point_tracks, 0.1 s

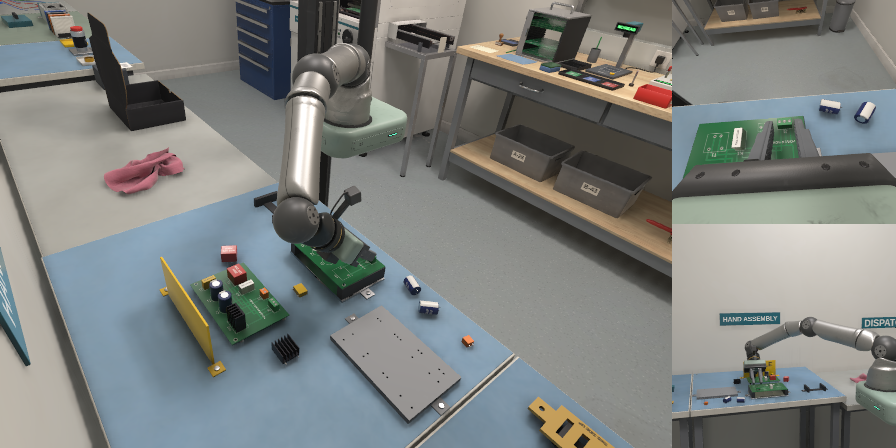R 58 55 877, 56 27 78, 62 49 -61, 27. Base. Camera 1485, 7 -80 -59
0: (330.4, 234.9, 0.783)
1: (355.7, 243.4, 0.892)
2: (370.8, 255.5, 0.863)
base: (0.000, 0.000, 0.000)

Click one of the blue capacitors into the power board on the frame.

0: (329.8, 234.8, 0.782)
1: (355.3, 243.3, 0.891)
2: (370.3, 255.4, 0.862)
